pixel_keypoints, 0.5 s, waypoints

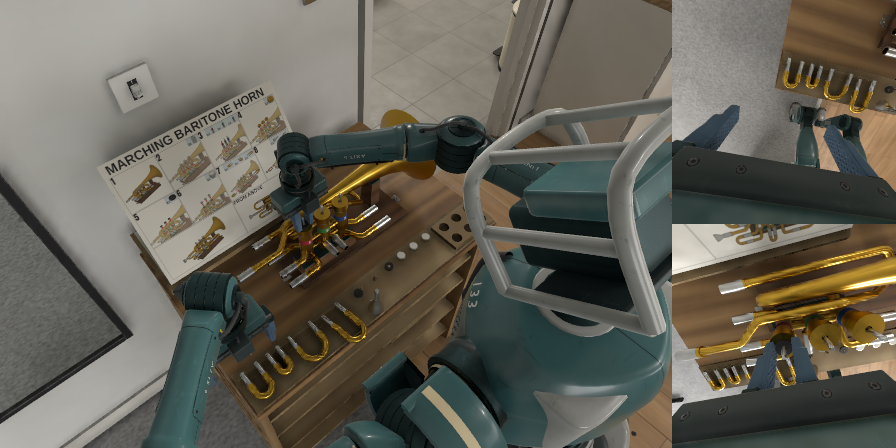R -71 -5 1079, 3 60 80, 76 -53 37, 21. L -160 220 831, 3 60 80, 77 -53 36, 110. Base. Camera 1037, -3 -60 -80

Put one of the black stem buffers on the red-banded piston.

R462441500456506497477485503 L389648500 B500500500
